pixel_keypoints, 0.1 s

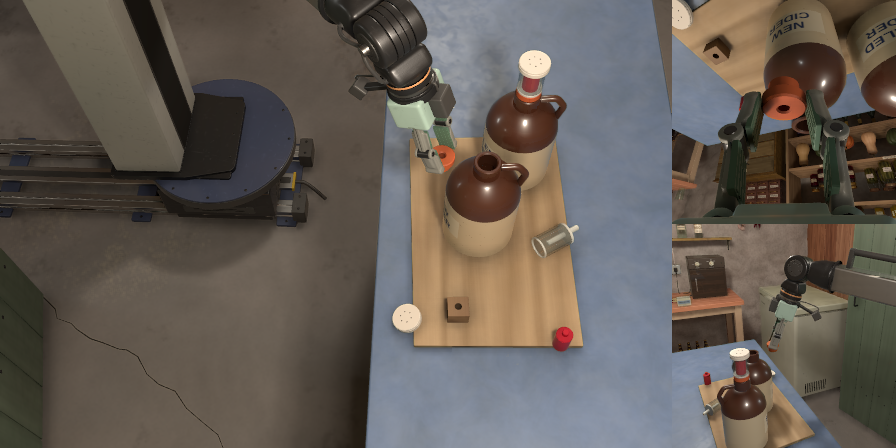R 151 -105 1144, 37 60 71, 44 -79 43, 36. Base. Camera 1173, -7 -50 -86

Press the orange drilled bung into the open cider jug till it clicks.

R606276477623386480634349477
